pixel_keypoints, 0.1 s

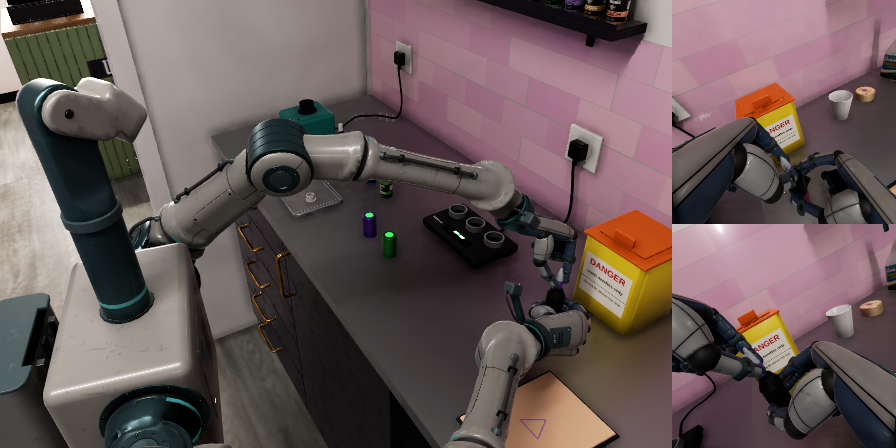R 390 146 998, 19 -18 96, 98 5 -18, 26, tips 15 24 122, 24 66 123, 7 65 122, -8 29 64, -17 31 57. L 384 95 971, 19 94 28, -92 27 -27, 0, tips 16 -37 122, 16 -61 122, 7 -33 70, -8 -29 64, -17 -31 56. Camera 798, -6 -82 -58

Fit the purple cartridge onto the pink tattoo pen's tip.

R732658500708620499727622502t501519494i499492498m500491497r500500499l501500501 L713487504713588503725582505t500490497i501511497m500500500r500500499l500500501
